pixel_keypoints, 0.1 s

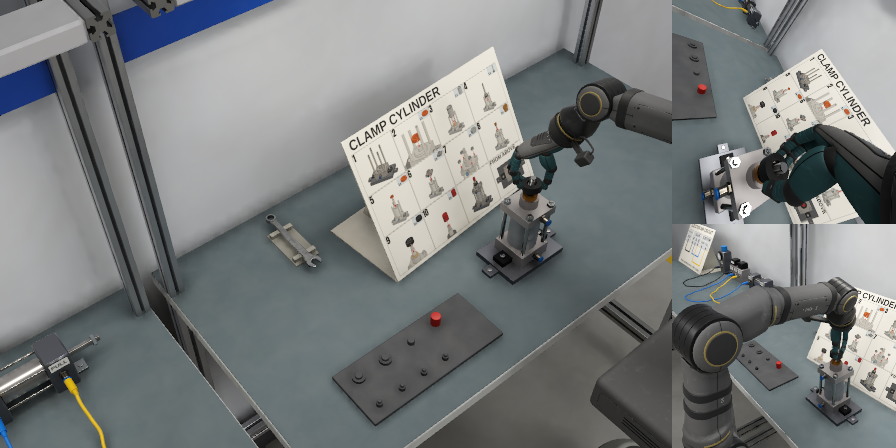R 357 -76 1475, 15 71 69, -91 -17 38, 28, tips 14 19 104, 21 60 105, 5 59 105. Base. Camera 1220, -3 -69 -72

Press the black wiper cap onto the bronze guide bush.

R697360499703439502686435498t503523493i498485496m500490497 B500500500
